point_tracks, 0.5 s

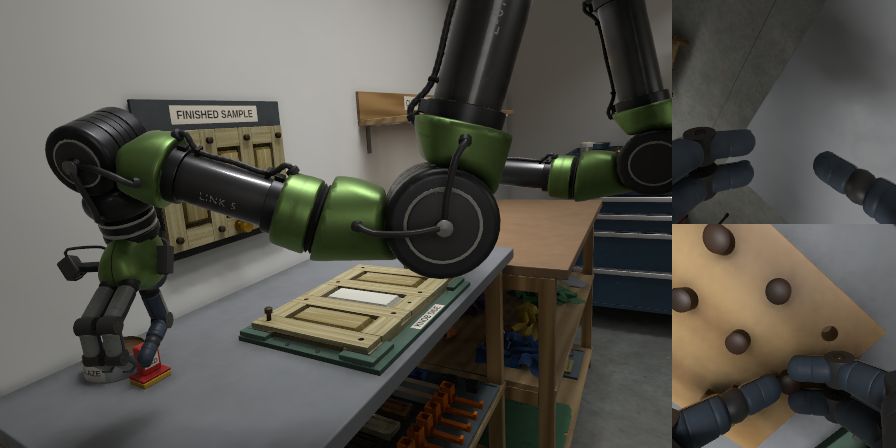R 237 83 1056, 7 96 26, 20 24 -95, 3, tips 0 -10 129, 12 11 131, -12 9 130. L -220 157 488, 5 98 -19, 12 18 98, 36, tips 0 27 129, 12 -26 130, -12 -26 131. Base. Camera 320, -9 -98 -19
0: (436.0, 208.7, 1.025)
1: (434.7, 257.1, 1.067)
2: (438.9, 260.2, 1.045)
3: (0.000, -0.010, 0.129)
4: (0.012, 0.011, 0.131)
5: (-0.012, 0.009, 0.130)
10: (134.9, 257.8, 0.511)
11: (144.6, 365.4, 0.515)
12: (115.5, 372.2, 0.461)
13: (0.000, 0.027, 0.129)
14: (0.012, -0.026, 0.130)
15: (-0.012, -0.026, 0.131)
base: (0.000, 0.000, 0.000)

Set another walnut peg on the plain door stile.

0: (435.6, 204.8, 1.024)
1: (434.6, 253.6, 1.065)
2: (438.2, 256.3, 1.046)
3: (0.000, -0.007, 0.127)
4: (0.012, 0.007, 0.129)
5: (-0.012, 0.007, 0.129)
10: (134.8, 257.9, 0.511)
11: (144.5, 365.6, 0.515)
12: (115.4, 372.4, 0.460)
